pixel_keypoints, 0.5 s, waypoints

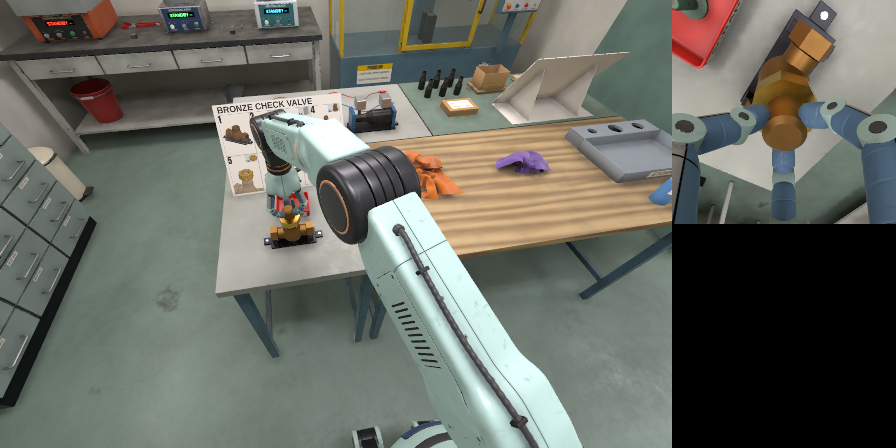R -135 -40 805, 1 64 77, 24 75 -62, 25, tips 0 -20 145, 18 10 145, -18 10 145. Camera 1534, 0 -63 -77

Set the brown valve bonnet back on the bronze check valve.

R446435514451476507453488518t500522487i470484480m530483479
